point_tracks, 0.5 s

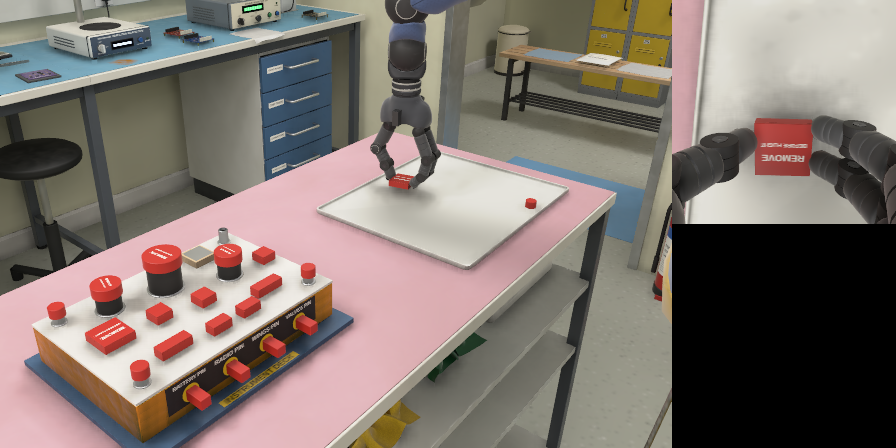R 148 -109 1448, 2 89 45, 85 22 -47, 41, tips 0 -33 176, 15 30 178, -15 31 178. Base. Camera 616, 0 -89 -46
0: (404.6, 119.4, 1.394)
1: (390.6, 170.2, 1.463)
2: (416.1, 175.3, 1.434)
3: (0.000, -0.033, 0.176)
4: (0.015, 0.030, 0.178)
5: (-0.015, 0.031, 0.178)
base: (0.000, 0.000, 0.000)

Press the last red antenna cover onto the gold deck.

0: (386.3, 106.3, 1.333)
1: (375.3, 161.1, 1.395)
2: (396.5, 163.8, 1.379)
3: (0.000, -0.024, 0.174)
4: (0.015, 0.025, 0.177)
5: (-0.015, 0.025, 0.176)
